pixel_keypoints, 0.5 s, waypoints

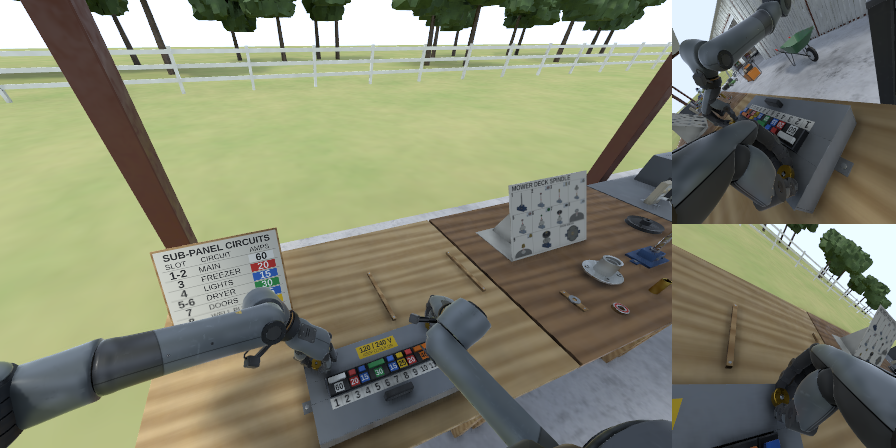R 265 279 677, -1 79 62, 30 -59 75, 15, tips 11 31 122, 25 63 124, 6 61 123, -13 40 62. L -50 344 594, 0 79 62, -99 -7 10, 15, tips 18 -31 123, 25 -62 124, 6 -63 125, -13 -41 63. Base. Camera 706, 0 -79 -61

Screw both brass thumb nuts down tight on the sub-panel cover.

R605609500592651509595644489t515547471i498470485m500481490r500501496 L476670503476703507482709497t507452470i498525488m500527485r500499494 B500500499
